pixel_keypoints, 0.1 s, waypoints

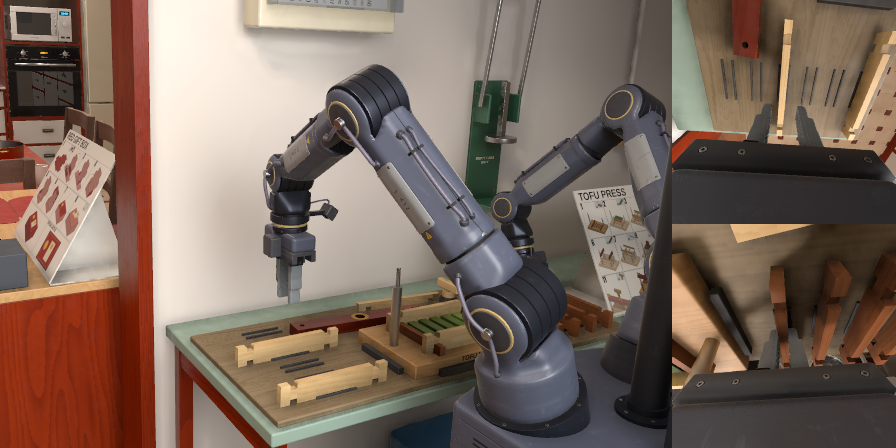R 409 183 1560, 15 99 -7, 85 -10 52, 11. L -87 127 1341, -3 97 25, 53 23 -82, 31. Base. Camera 1402, 5 -97 -25

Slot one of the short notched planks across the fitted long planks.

R681544500688628502695626498 L451548509455648510442634509 B500500500
